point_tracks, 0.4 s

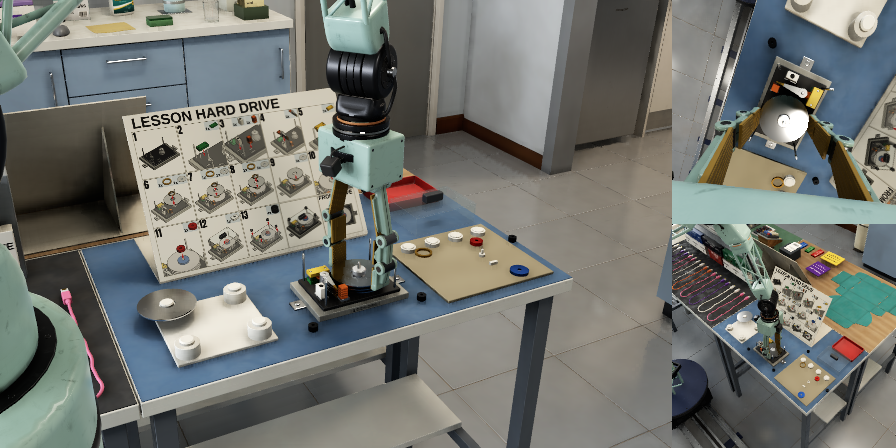R 38 69 1261, 0 90 44, -67 -33 67, 93. Base. Camera 665, 0 -90 -44
0: (358.6, 199.2, 1.208)
1: (381.0, 275.8, 1.223)
2: (335.3, 251.4, 1.299)
base: (0.000, 0.000, 0.000)

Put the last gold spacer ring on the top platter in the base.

0: (358.7, 197.6, 1.206)
1: (383.9, 275.8, 1.217)
2: (332.7, 248.5, 1.302)
